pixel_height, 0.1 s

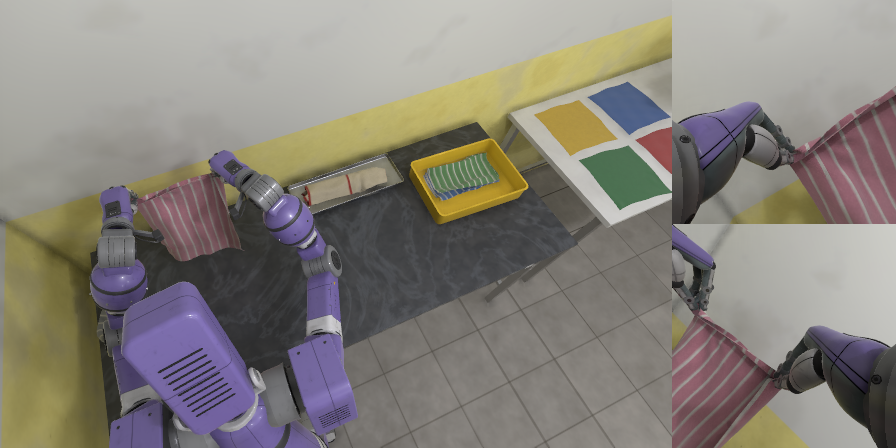R -328 814 617, -45 79 42, -58 -62 54, 0, tips 15 39 125, 22 48 125, 3 47 125, -13 47 121. L -540 813 527, -24 79 57, 30 61 -73, 0, tips 16 -40 125, 24 -53 126, 4 -49 125, -13 -47 122. Base. Camera 1308, 0 87 49, 100 0 0

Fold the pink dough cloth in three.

R217172495500500500501t502524490i497488494m502494496r500500500 L131199496500500500500t501475489i496516493m500507496r500500500 B494468499
